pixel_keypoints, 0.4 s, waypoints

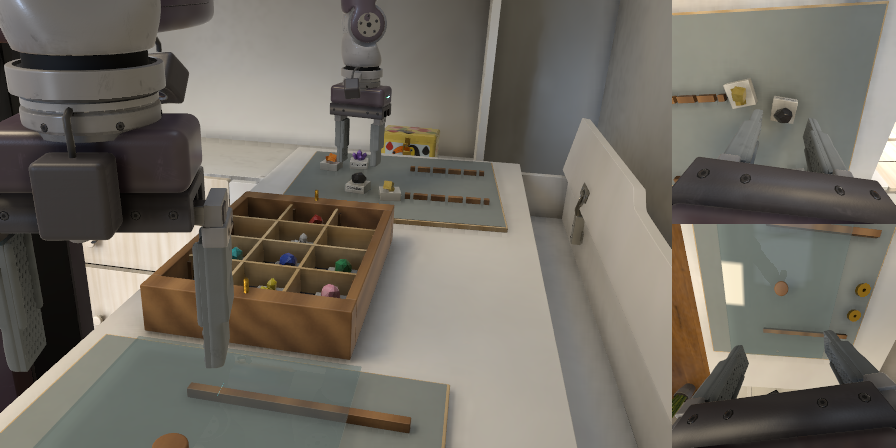R -120 64 347, -2 93 37, 100 0 6, 94. L 40 -120 1091, -2 93 36, -92 -16 35, 52. Base. Camera 361, 2 -93 -37

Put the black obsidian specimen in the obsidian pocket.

R260353500 L523328514503425513540432514 B500500500
